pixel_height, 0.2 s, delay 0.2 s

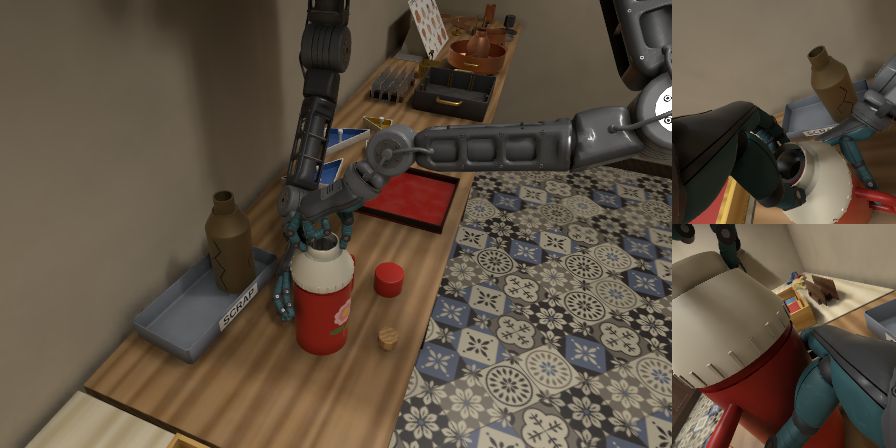R -15 695 630, 63 48 -61, -70 -1 -72, 96, tips 15 -27 114, 21 121 115, 4 121 116, -13 122 112. L -11 544 620, -2 100 -4, 100 2 1, 53, tips 17 -10 124, 24 -79 125, 6 -78 125, -10 -43 55. Base. Camera 802, 2 63 78, 100 -3 0

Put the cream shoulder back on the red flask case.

R319295107t500500500i500500500m500500500r500500500 L321242257500517500485t500485499i499508499m500507499r500500500 B500500500
